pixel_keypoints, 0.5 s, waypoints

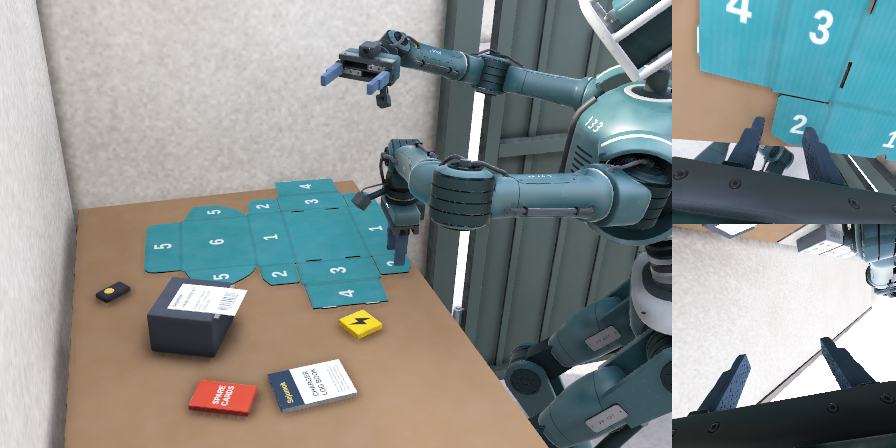R 23 -258 1337, -44 48 -76, 90 24 -36, 82. L 117 54 1426, -3 85 53, -19 -53 83, 45. Base. Camera 756, 1 -89 -47

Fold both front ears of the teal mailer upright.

R509255535449274570471241541 L563460499554526499563553500 B500500500
